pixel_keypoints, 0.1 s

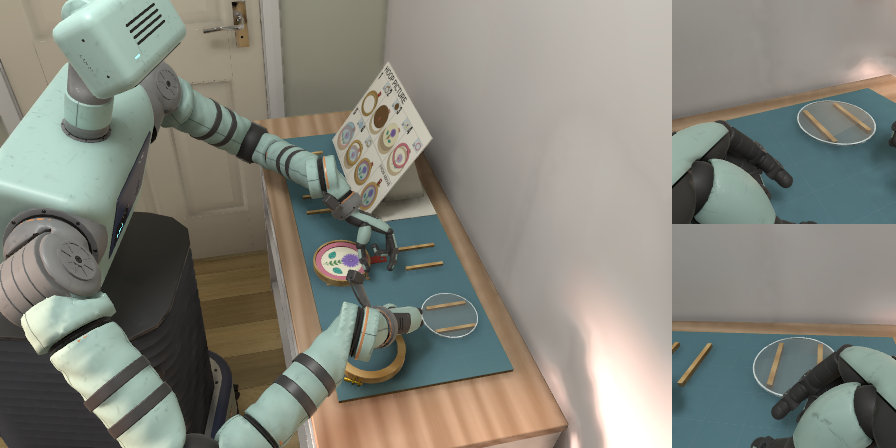R 106 154 1059, -11 1 99, 99 9 11, 10, tips 13 24 105, 13 55 105, 5 37 63. L 81 81 1148, 5 100 0, -99 5 -16, 19, tips 13 -18 105, 13 -63 105, 5 -37 62. Base. Camera 884, 1 -73 -68

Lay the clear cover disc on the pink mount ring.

R600660486574642488590644487t500500500i500500500m500500500 L563473495556567493574566492t500498499i500506499m500500500 B500500500
